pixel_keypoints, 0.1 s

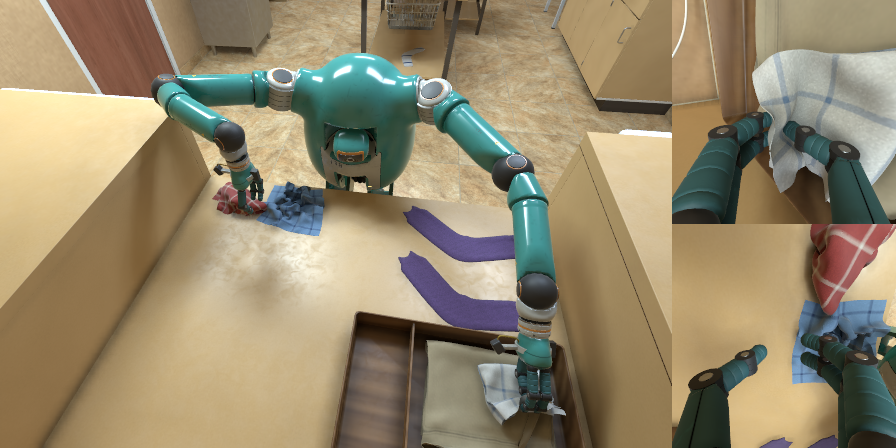R -244 -62 1028, 6 64 77, 21 -76 61, 37, tips 0 -27 145, 12 26 147, -12 26 146. L 398 369 722, -3 100 8, 10 -8 99, 1, tips 0 8 143, 12 -11 146, -12 -11 146. Base. Camera 878, -5 -64 -77

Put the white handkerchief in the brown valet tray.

R406422500413476503419459497t500499500i500500500m500500500 L695681498688758505695773484t500511503i500495500m500494501
